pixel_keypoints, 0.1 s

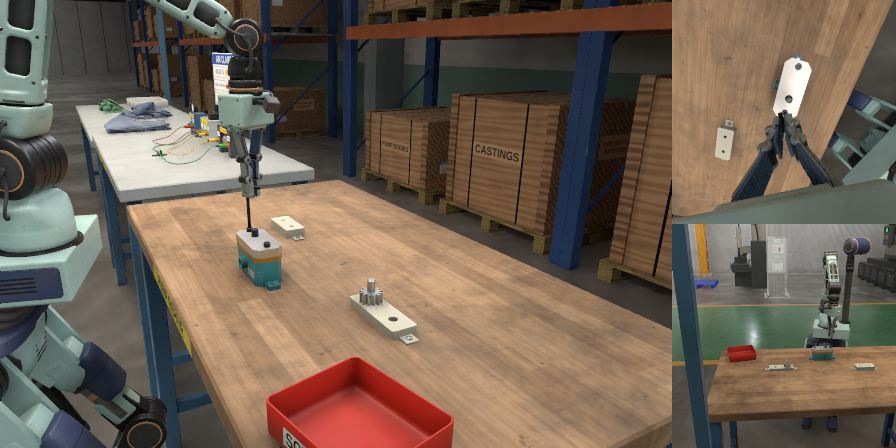R -170 -74 1050, 0 95 31, -53 26 -80, 5. Base. Camera 431, 0 -95 -31

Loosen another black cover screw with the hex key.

R412353503417441502414444504 B500500500
